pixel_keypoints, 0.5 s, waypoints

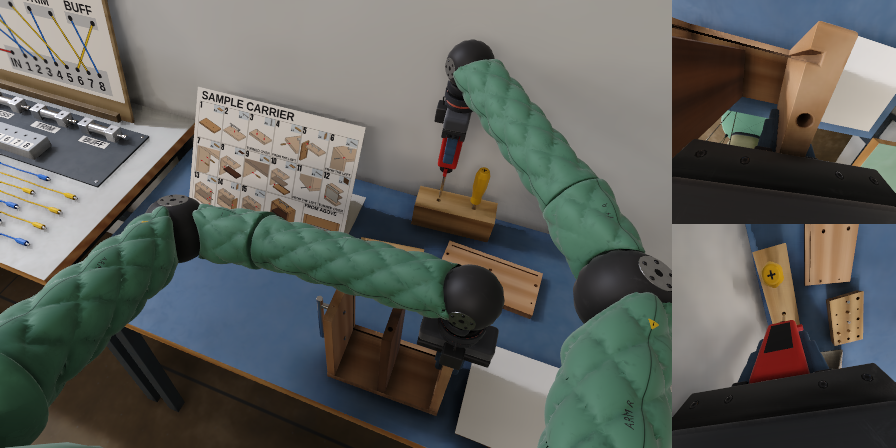R 250 -160 1058, 0 65 76, -30 72 -62, 42. L 189 235 816, 3 65 76, 93 26 -26, 16. Base. Camera 931, 0 -65 -76

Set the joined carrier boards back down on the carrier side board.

R618352540611404533606427540 L621655499617709501605703496 B500500500
